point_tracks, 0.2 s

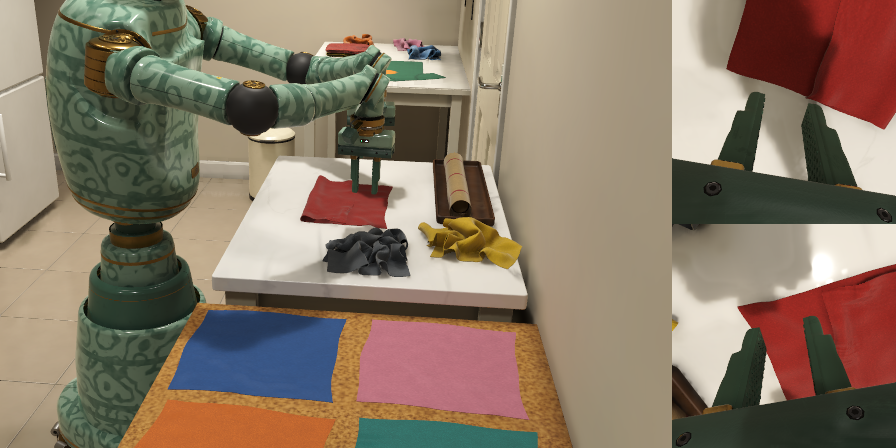R 61 -78 1603, -2 93 38, -98 -10 19, 30. L 81 -171 1831, -1 92 39, -100 -3 3, 30. Base. Camera 1461, 2 -92 -38
0: (366.0, 130.4, 1.557)
1: (375.8, 187.0, 1.598)
2: (352.4, 184.9, 1.607)
10: (370.4, 102.5, 1.783)
11: (358.5, 151.4, 1.831)
12: (379.2, 152.0, 1.830)
base: (0.000, 0.000, 0.000)

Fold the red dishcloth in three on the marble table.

0: (367.4, 130.7, 1.558)
1: (377.3, 187.1, 1.599)
2: (353.7, 185.3, 1.607)
10: (372.0, 102.7, 1.783)
11: (360.0, 151.4, 1.832)
12: (380.8, 152.3, 1.828)
